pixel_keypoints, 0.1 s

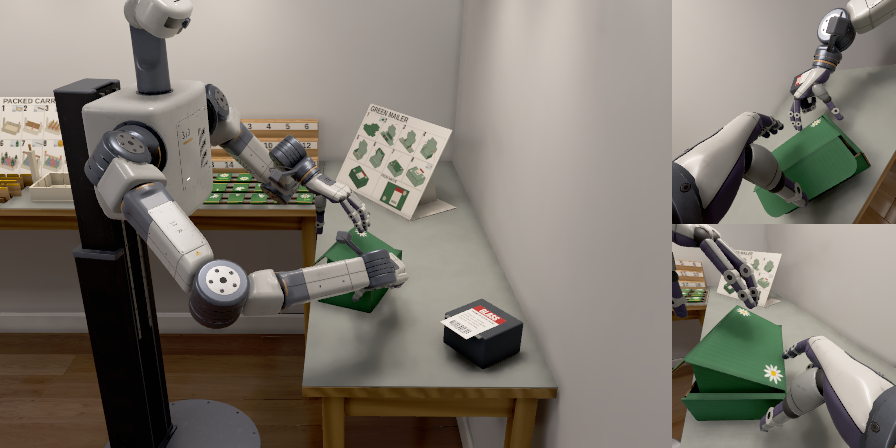R 87 136 1493, -27 54 80, 67 -48 56, 96, tips 15 -12 123, 20 95 127, 7 107 125, -10 40 67, -22 39 59. L 10 11 1556, 22 93 29, -87 5 50, 96, tips 15 12 123, 21 -106 124, 4 -106 125, -13 -107 121, -28 -104 102. Base. Camera 1594, 0 -91 -40

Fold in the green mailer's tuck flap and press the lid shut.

R557551499524610499555570499t500500500i501497501m500500500r500500500l500500500 L492435500t500500500i500500500m500500500r500500500l500500500 B500500500
